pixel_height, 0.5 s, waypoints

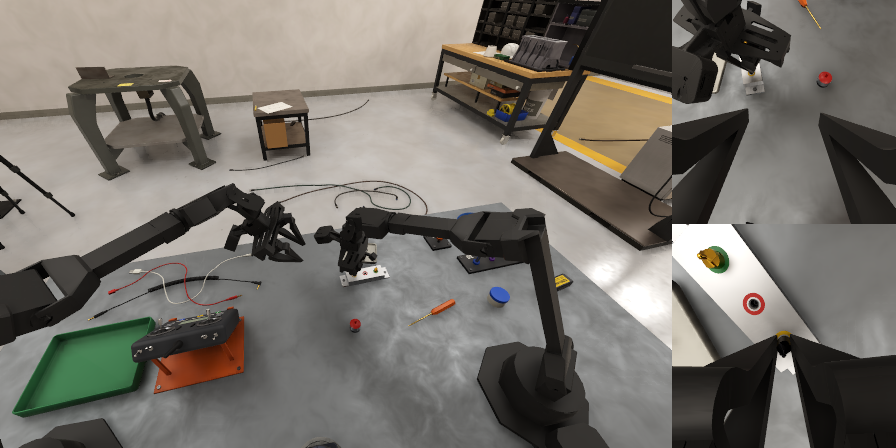R 53 637 516, 1 100 1, -35 1 -94, 9. L -88 476 446, 61 79 0, -1 2 -100, 50. Camera 676, 0 66 75, 100 0 0

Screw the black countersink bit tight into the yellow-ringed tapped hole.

R353270039501619501491 L298250200499500501500
